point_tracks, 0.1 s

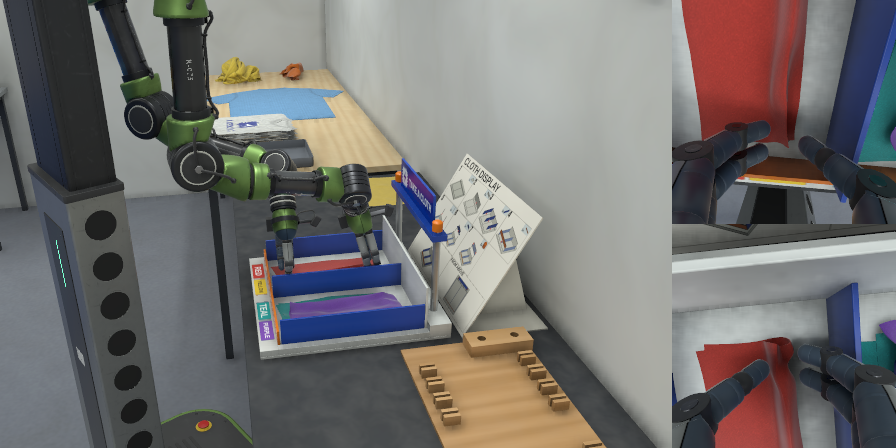R 81 85 1593, 25 88 42, 16 39 -91, 25, tips 0 -21 145, 12 20 147, -12 21 146. L -115 103 1562, 2 91 42, 17 41 -89, 25, tips 0 21 145, 12 -20 147, -12 -21 147. Base. Camera 795, -2 -91 -41
0: (356.9, 214.6, 1.544)
1: (366.6, 254.5, 1.614)
2: (370.5, 262.6, 1.573)
3: (0.000, -0.021, 0.145)
4: (0.012, 0.020, 0.147)
5: (-0.012, 0.021, 0.146)
10: (283.6, 220.6, 1.512)
11: (287.4, 271.4, 1.542)
12: (285.3, 262.4, 1.582)
13: (0.000, 0.021, 0.145)
14: (0.012, -0.020, 0.147)
15: (-0.012, -0.021, 0.147)
base: (0.000, 0.000, 0.000)

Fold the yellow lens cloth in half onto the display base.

0: (355.2, 210.0, 1.537)
1: (365.0, 250.4, 1.607)
2: (369.0, 258.5, 1.566)
3: (0.000, -0.022, 0.146)
4: (0.012, 0.021, 0.146)
10: (281.6, 216.0, 1.505)
11: (285.4, 267.1, 1.535)
12: (283.4, 258.2, 1.576)
13: (0.000, 0.022, 0.145)
14: (0.012, -0.021, 0.146)
15: (-0.012, -0.021, 0.146)
